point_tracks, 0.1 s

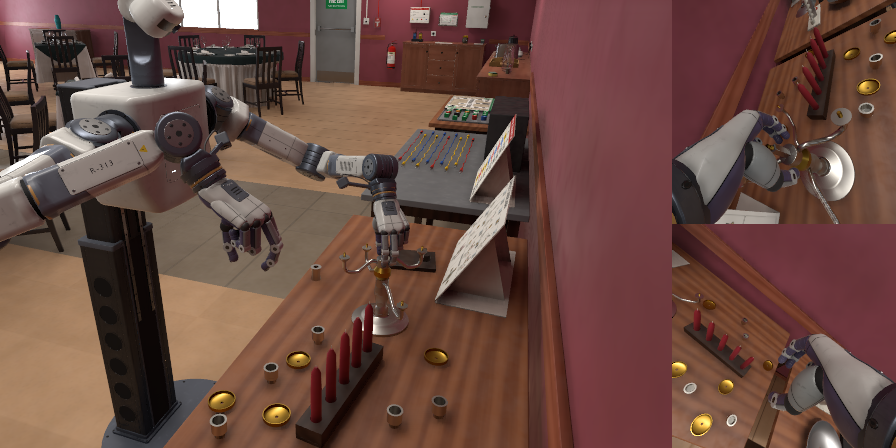R -142 55 851, -1 92 40, 95 14 -28, 47, tips 15 16 125, 24 78 125, 6 78 126, -10 41 66, -21 39 60. L 118 79 1269, -1 92 39, -22 -38 90, 47, tips 15 -16 124, 24 -78 125, 7 -78 125, -10 -41 66, -22 -39 59. Base. Camera 769, 2 -92 -40
0: (245.6, 188.1, 0.803)
1: (231.6, 253.1, 0.861)
2: (268.0, 259.4, 0.842)
3: (0.015, 0.016, 0.125)
4: (0.024, 0.078, 0.125)
5: (0.006, 0.078, 0.126)
6: (-0.010, 0.041, 0.066)
7: (-0.021, 0.039, 0.060)
10: (384.9, 210.0, 1.222)
11: (378.8, 249.2, 1.299)
12: (387.0, 261.1, 1.239)
13: (0.015, -0.016, 0.124)
14: (0.024, -0.078, 0.125)
15: (0.007, -0.078, 0.125)
16: (-0.010, -0.041, 0.066)
17: (-0.022, -0.039, 0.059)
base: (0.000, 0.000, 0.000)

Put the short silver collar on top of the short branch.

0: (245.5, 188.1, 0.803)
1: (231.5, 253.1, 0.861)
2: (268.0, 259.4, 0.842)
10: (385.3, 198.4, 1.211)
11: (379.0, 238.6, 1.288)
12: (387.4, 250.2, 1.228)
16: (-0.010, -0.041, 0.065)
17: (-0.021, -0.039, 0.059)
